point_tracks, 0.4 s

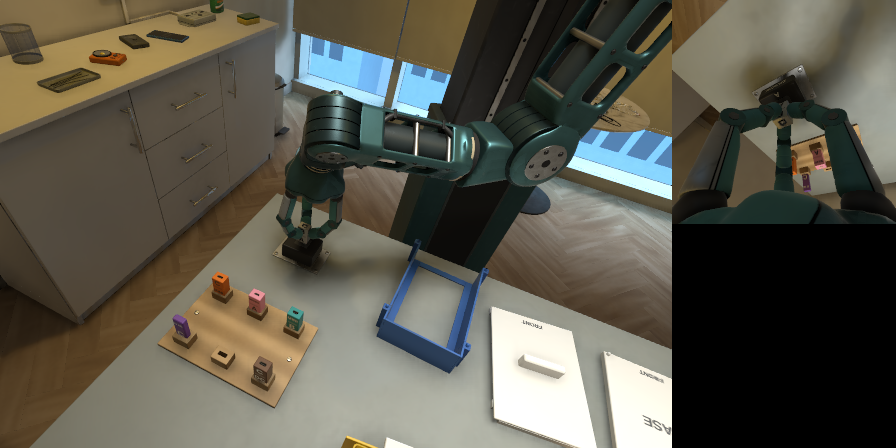R -51 8 626, -18 72 67, 11 69 -71, 11, tips 0 -12 152, 11 6 151, -14 8 151. Base. Camera 505, 13 -72 -68
0: (315.1, 170.7, 0.546)
1: (304.9, 221.3, 0.637)
2: (305.8, 233.8, 0.615)
3: (0.000, -0.012, 0.152)
4: (0.011, 0.006, 0.151)
5: (-0.014, 0.008, 0.151)
base: (0.000, 0.000, 0.000)

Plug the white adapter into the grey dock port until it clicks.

0: (315.7, 179.7, 0.557)
1: (305.5, 224.3, 0.656)
2: (307.1, 244.9, 0.620)
3: (-0.001, 0.020, 0.129)
4: (-0.022, -0.012, 0.123)
5: (0.023, -0.017, 0.117)
